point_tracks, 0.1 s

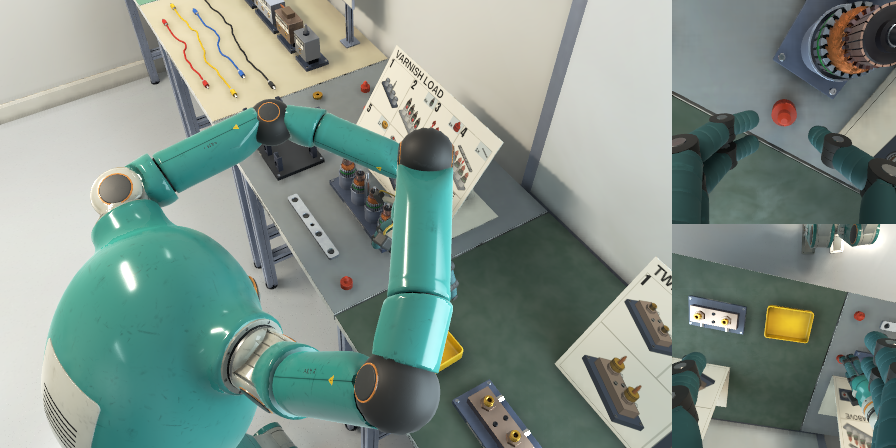R 125 62 965, 4 64 76, -68 -54 49, 126, tips 0 -75 146, 12 74 147, -12 74 147. L 161 41 1371, 4 64 77, 53 -66 53, 40, tips 0 29 145, 12 -28 147, -12 -28 147. Base. Camera 1144, -4 -65 -76
0: (418.9, 212.6, 0.874)
1: (449.5, 289.6, 0.929)
2: (380.8, 236.9, 1.001)
3: (0.000, -0.075, 0.146)
4: (0.012, 0.074, 0.147)
5: (-0.012, 0.074, 0.147)
10: (408.9, 205.7, 1.279)
11: (412.4, 232.0, 1.387)
12: (399.8, 250.2, 1.355)
13: (0.000, 0.029, 0.145)
14: (0.012, -0.028, 0.147)
15: (-0.012, -0.028, 0.147)
base: (0.000, 0.000, 0.000)

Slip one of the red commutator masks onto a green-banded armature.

0: (419.0, 212.6, 0.874)
1: (449.6, 289.7, 0.929)
2: (380.9, 236.9, 1.001)
10: (408.8, 208.4, 1.287)
11: (412.4, 234.5, 1.395)
12: (399.9, 252.5, 1.363)
13: (0.000, 0.029, 0.146)
14: (0.012, -0.028, 0.146)
15: (-0.012, -0.028, 0.146)
